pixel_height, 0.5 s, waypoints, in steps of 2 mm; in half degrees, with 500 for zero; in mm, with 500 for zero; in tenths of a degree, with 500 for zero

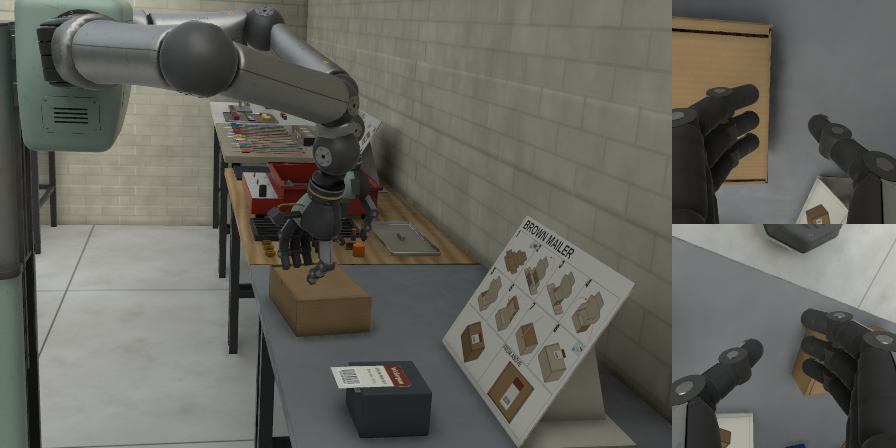R -32 422 1369, -19 93 30, -57 -35 74, 30, tips 0 -26 144, 23 22 147, 0 22 147, -23 22 146. L 56 453 1736, 9 100 3, 95 -10 29, 39, tips 0 29 146, 23 -28 147, 0 -28 147, -23 -28 147. Base. Camera 1415, 1 24 97, 100 -5 0

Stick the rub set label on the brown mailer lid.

R305297489553566508499t500502501i500501500m500501500r500501500 L349232481500500500501t500500500i500500500m500500500r500500500 B500500500
